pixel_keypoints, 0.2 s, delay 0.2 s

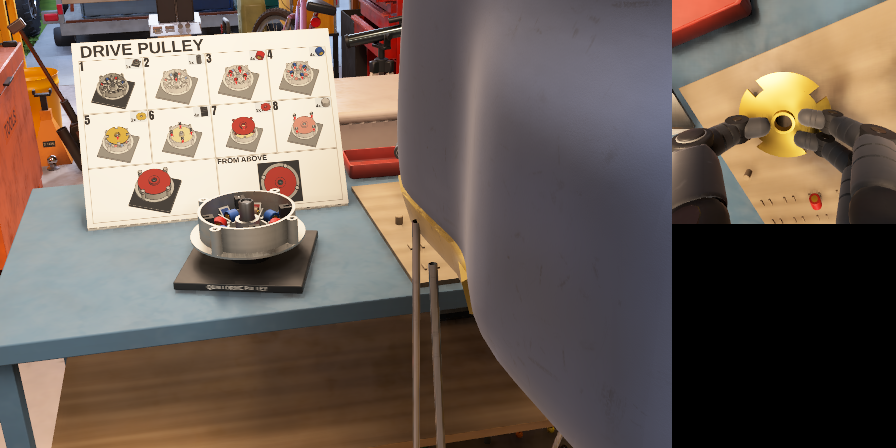R 175 -63 1339, -7 90 43, 98 14 -12, 30, tips 0 -28 159, 15 25 160, -15 23 160. Camera 534, -2 -91 -42

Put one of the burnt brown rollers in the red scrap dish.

R613334498588434499621441498t500500500i500501500m500503500
